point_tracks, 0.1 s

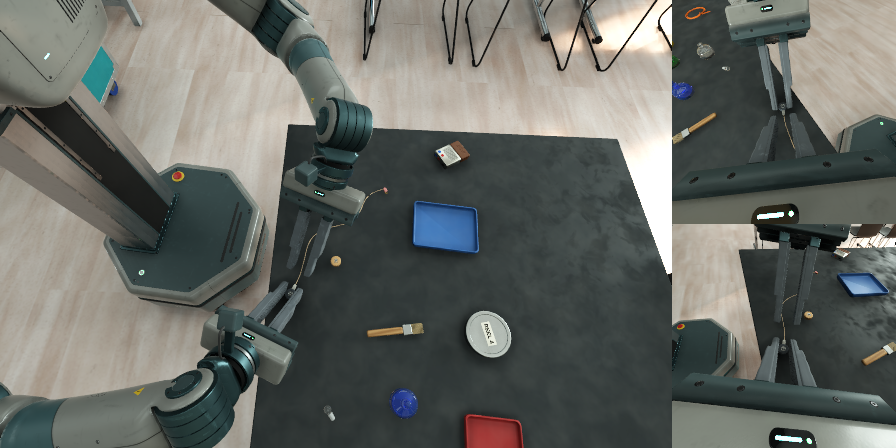R -85 126 627, 29 -34 89, 91 39 -15, 19. L -63 74 629, -29 86 42, -91 -38 15, 23. Camera 1466, 2 -41 -91
0: (255.3, 333.7, 0.520)
1: (278.8, 287.9, 0.630)
2: (297.8, 296.9, 0.624)
10: (318.3, 205.6, 0.579)
11: (289.7, 258.7, 0.633)
12: (311.1, 268.3, 0.626)

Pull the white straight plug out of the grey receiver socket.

0: (253.0, 332.3, 0.504)
1: (282.2, 287.7, 0.613)
2: (292.5, 292.6, 0.610)
10: (317.5, 208.0, 0.580)
11: (289.1, 260.7, 0.634)
12: (310.3, 270.4, 0.627)
